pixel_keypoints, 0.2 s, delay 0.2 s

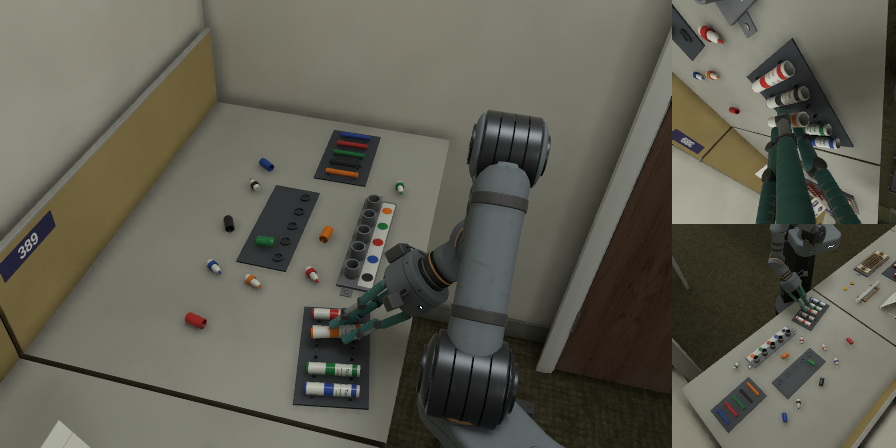R 16 185 1143, -71 51 48, 71 48 52, 25. Base. Camera 1705, 3 -75 -66

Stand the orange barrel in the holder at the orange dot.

R551518535509574549525573548 B500500500
